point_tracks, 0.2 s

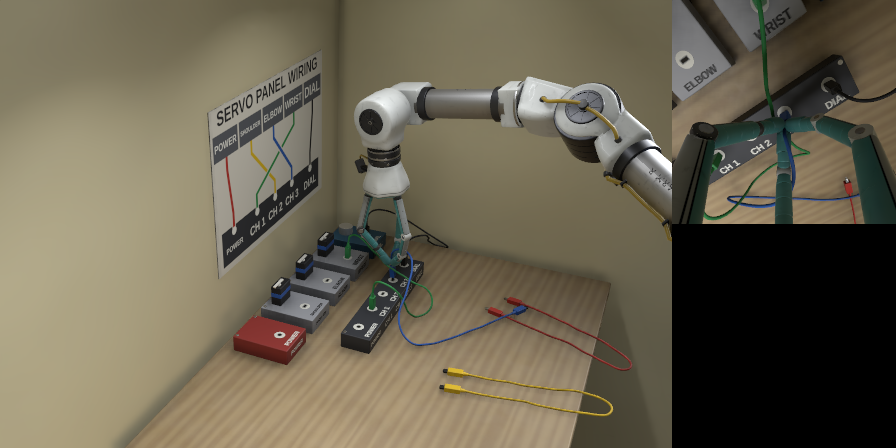R 106 67 1516, 9 88 46, 99 -10 0, 1, tips 0 -6 199, 5 5 199, -6 3 199. Base. Camera 1587, 1 -89 -46
0: (386.5, 201.8, 1.461)
1: (385.0, 258.6, 1.516)
2: (395.8, 257.4, 1.516)
3: (0.000, -0.006, 0.199)
4: (0.005, 0.005, 0.199)
5: (-0.006, 0.003, 0.199)
base: (0.000, 0.000, 0.000)

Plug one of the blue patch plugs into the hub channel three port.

0: (387.2, 203.5, 1.461)
1: (385.9, 260.2, 1.516)
2: (396.2, 259.1, 1.516)
3: (0.000, 0.006, 0.195)
4: (-0.005, -0.003, 0.194)
5: (0.006, -0.002, 0.194)
